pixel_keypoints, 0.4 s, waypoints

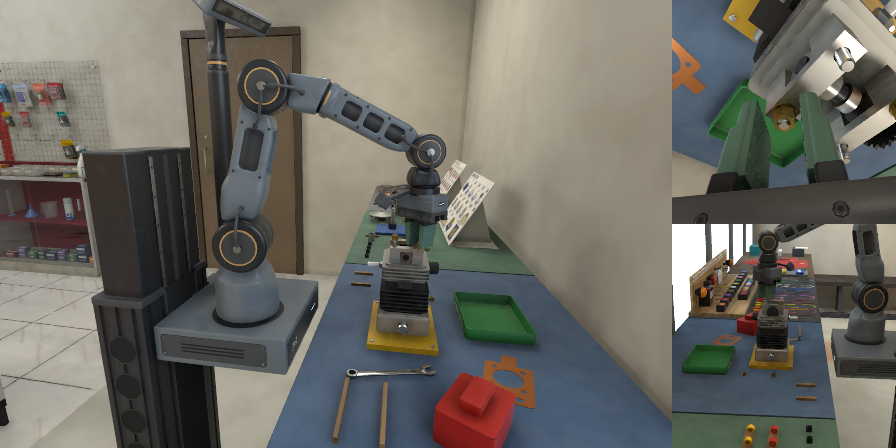R 180 35 791, -1 97 24, -62 -19 76, 24. Base. Camera 456, 1 -97 -25

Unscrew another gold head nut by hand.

R585440501585524512578521489 B500500500
